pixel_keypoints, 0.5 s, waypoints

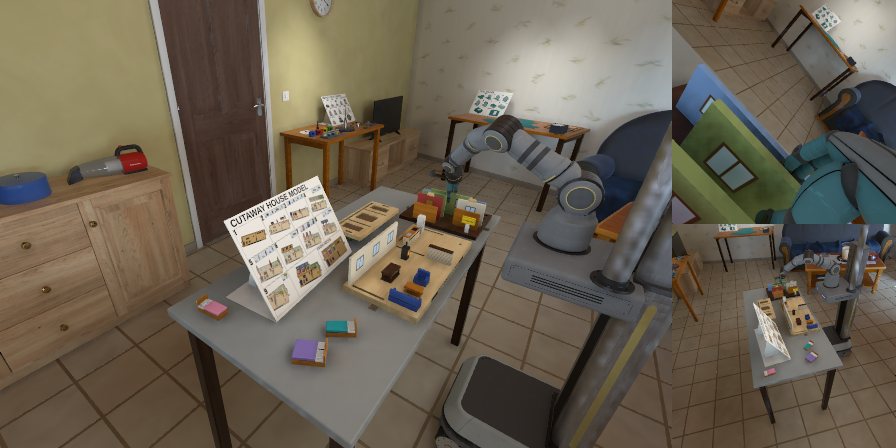R 500 -111 1474, -2 89 46, 58 -36 73, 24, tips 13 21 105, 20 58 106, 6 58 106. Base. Camera 637, 2 -89 -46

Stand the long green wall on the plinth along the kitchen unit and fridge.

R617421500612462504613459496t500509499i500489499m500491499 B500500500
